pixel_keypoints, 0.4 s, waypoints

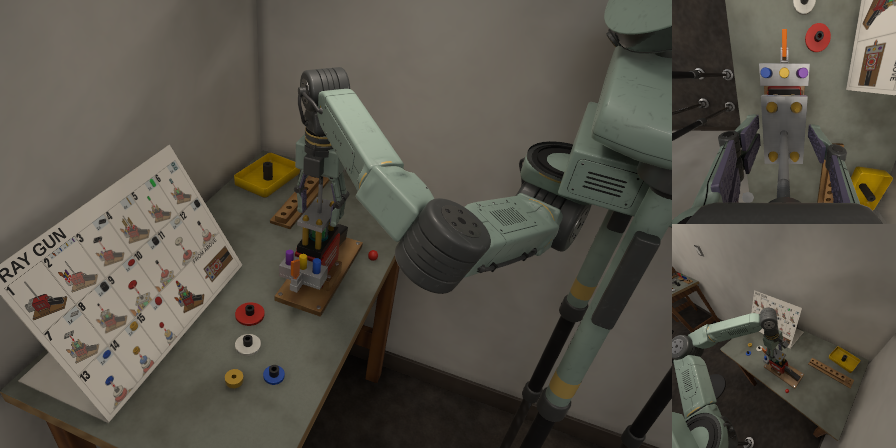R -32 -30 1042, -5 79 60, -92 -27 27, 62. Base. Camera 1571, 6 -79 -61

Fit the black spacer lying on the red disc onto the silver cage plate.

R485386491504476491463458493 B500500500
